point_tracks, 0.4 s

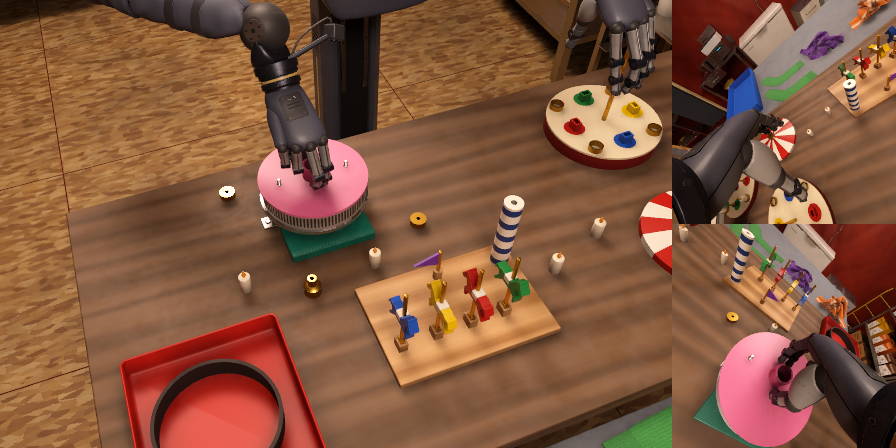R -38 -88 1049, 4 64 77, 41 69 -60, 42, tips 15 18 124, 23 76 126, 6 75 125, -10 41 65, -21 39 59. L 374 -232 965, 2 65 76, -36 -70 61, 96, tips 15 12 123, 21 -106 124, 4 -106 125, -13 -107 122, -28 -104 102. Base. Camera 833, -2 -65 -76
0: (304.9, 107.5, 0.957)
1: (303.2, 154.1, 1.067)
2: (318.6, 179.5, 1.030)
3: (0.015, 0.018, 0.124)
4: (0.023, 0.076, 0.126)
5: (0.006, 0.075, 0.125)
6: (-0.010, 0.041, 0.065)
7: (-0.021, 0.039, 0.059)
10: (619.3, -14.6, 0.874)
11: (570.8, 40.5, 1.001)
12: (619.1, 85.1, 0.929)
13: (0.015, 0.012, 0.123)
14: (0.021, -0.106, 0.124)
15: (0.004, -0.106, 0.125)
16: (-0.013, -0.107, 0.122)
17: (-0.028, -0.104, 0.102)
base: (0.000, 0.000, 0.000)

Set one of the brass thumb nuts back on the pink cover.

0: (305.9, 99.6, 0.945)
1: (304.5, 148.2, 1.055)
2: (319.3, 172.3, 1.019)
3: (0.015, 0.021, 0.124)
4: (0.023, 0.072, 0.125)
5: (0.006, 0.074, 0.125)
6: (-0.010, 0.040, 0.066)
10: (619.4, -14.6, 0.874)
11: (570.9, 40.5, 1.001)
12: (619.2, 85.1, 0.929)
